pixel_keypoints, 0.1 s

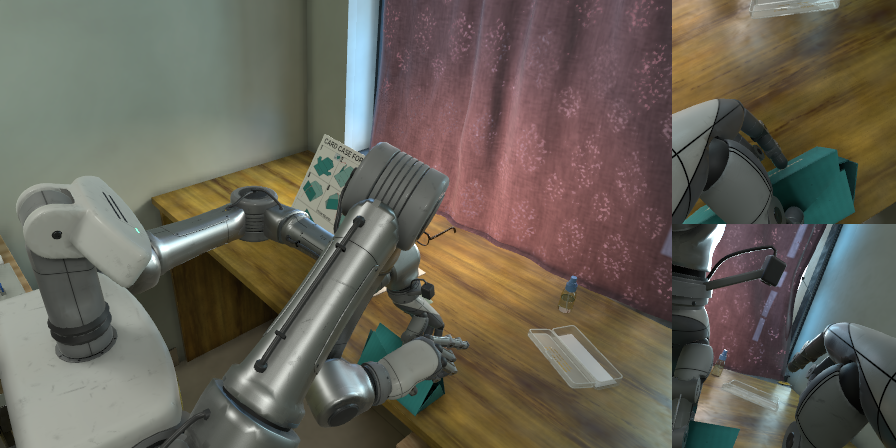R 176 250 920, 53 38 76, 74 -65 -19, 74, tips 9 -10 133, 17 112 134, 7 47 80, -11 44 71. L 162 277 1029, -18 98 2, -74 -12 -67, 28, tips 14 -20 127, 17 -78 132, 7 -49 68, -11 -46 61. Base. Camera 1565, 2 -86 -51

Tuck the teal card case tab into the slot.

R570690502579732501618687502t500500500i500500500m500500499r500500499 L591621503572711500589709504t499501500i499496501m500501504r500502504 B500500500
